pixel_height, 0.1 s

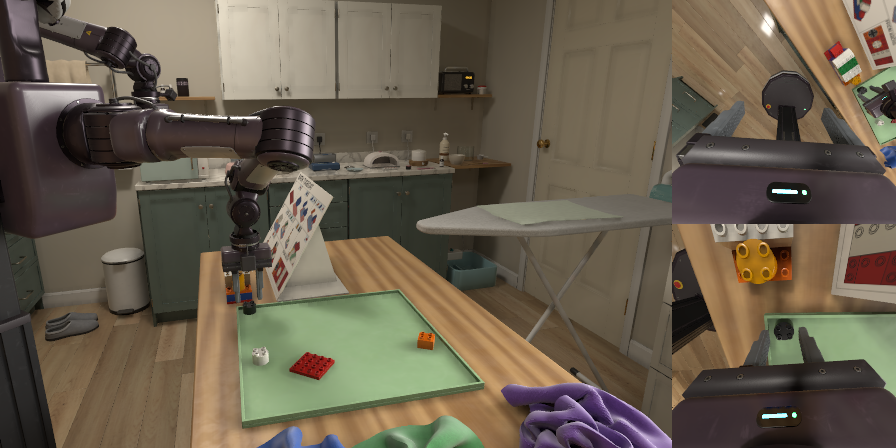R -212 448 995, 0 100 0, 95 0 30, 40. L -488 128 1209, 0 100 0, 87 0 -49, 110. Base. Camera 497, 0 27 96, 100 1 0

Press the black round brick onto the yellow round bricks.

R248300036 L152150370 B500500500
